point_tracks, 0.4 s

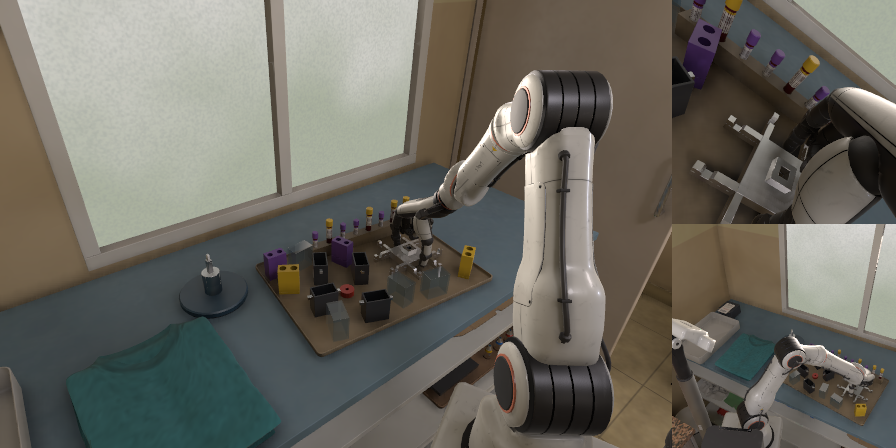R 203 73 1191, -1 85 52, -53 -45 72, 57, tips 22 13 177, 21 121 178, 9 62 105, -14 57 94, -30 56 85. Base. Camera 709, 1 -85 -52
0: (413.3, 211.9, 1.129)
1: (418.0, 256.7, 1.163)
2: (399.8, 242.8, 1.219)
3: (0.022, 0.013, 0.177)
4: (0.021, 0.121, 0.178)
5: (0.009, 0.062, 0.105)
6: (-0.014, 0.057, 0.094)
7: (-0.030, 0.056, 0.085)
base: (0.000, 0.000, 0.000)

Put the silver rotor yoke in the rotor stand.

0: (413.3, 211.8, 1.129)
1: (417.1, 256.0, 1.166)
2: (400.5, 243.4, 1.217)
3: (0.021, 0.018, 0.177)
4: (0.021, 0.117, 0.178)
5: (0.009, 0.062, 0.106)
